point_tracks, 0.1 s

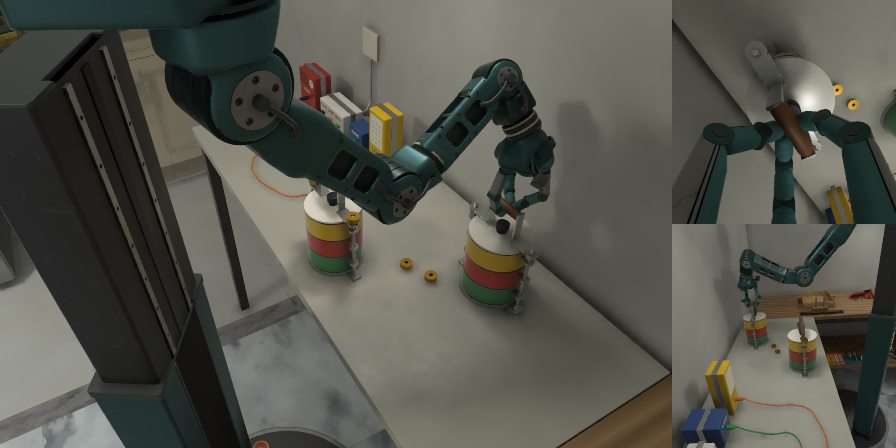R 329 -36 995, 2 76 65, -86 -32 40, 11, tips 0 -9 147, 20 12 153, -7 4 147. Base. Camera 860, -4 -75 -66
0: (524.1, 149.4, 0.917)
1: (518.8, 206.3, 0.989)
2: (502.6, 201.3, 1.001)
3: (0.000, -0.009, 0.147)
4: (0.020, 0.012, 0.153)
5: (-0.007, 0.004, 0.147)
base: (0.000, 0.000, 0.000)

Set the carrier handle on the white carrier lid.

0: (523.6, 150.8, 0.919)
1: (515.5, 206.6, 0.993)
2: (505.0, 203.4, 1.001)
3: (0.000, -0.003, 0.144)
4: (-0.007, -0.004, 0.137)
5: (0.006, -0.004, 0.139)
